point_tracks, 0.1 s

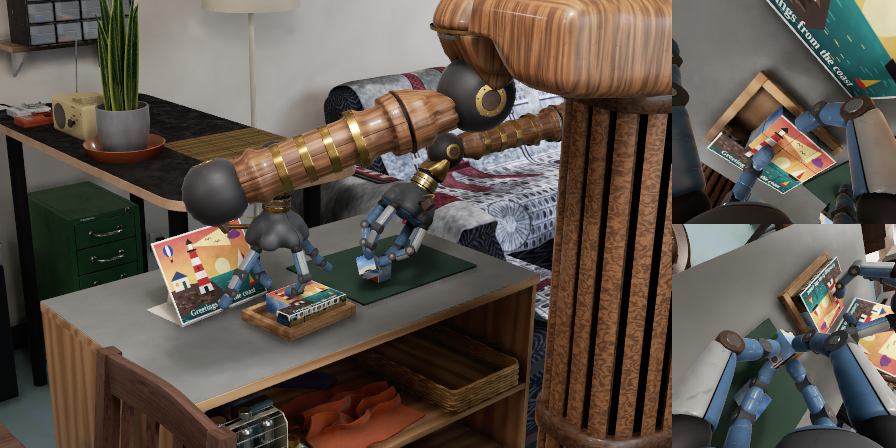R 87 71 2133, -56 83 -9, -74 -44 51, 19, tips 0 -21 175, 27 0 178, 0 18 174, -27 0 178. L -120 140 2048, 0 94 33, -71 -23 67, 46, tips 0 33 163, 145 0 158, 0 -33 163, -142 0 161. Base. Camera 857, 0 -95 -33
0: (404.7, 210.1, 2.144)
1: (381.5, 259.5, 2.123)
2: (367.9, 251.3, 2.143)
3: (0.000, -0.021, 0.175)
4: (0.027, 0.000, 0.178)
5: (0.000, 0.018, 0.174)
6: (-0.027, 0.000, 0.178)
10: (276.5, 236.0, 2.009)
11: (267.5, 285.5, 2.070)
12: (288.5, 294.1, 2.026)
13: (0.000, 0.033, 0.163)
14: (0.145, 0.000, 0.158)
15: (0.000, -0.033, 0.163)
16: (-0.142, 0.000, 0.161)
base: (0.000, 0.000, 0.000)

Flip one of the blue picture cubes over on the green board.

0: (404.8, 210.0, 2.144)
1: (381.8, 259.9, 2.131)
2: (367.3, 250.3, 2.135)
3: (0.000, -0.020, 0.175)
4: (0.016, 0.000, 0.173)
5: (0.000, 0.017, 0.173)
6: (-0.016, 0.000, 0.173)
10: (276.2, 235.1, 2.007)
11: (267.2, 284.6, 2.069)
12: (288.2, 293.2, 2.025)
14: (0.146, 0.000, 0.158)
16: (-0.146, 0.000, 0.158)
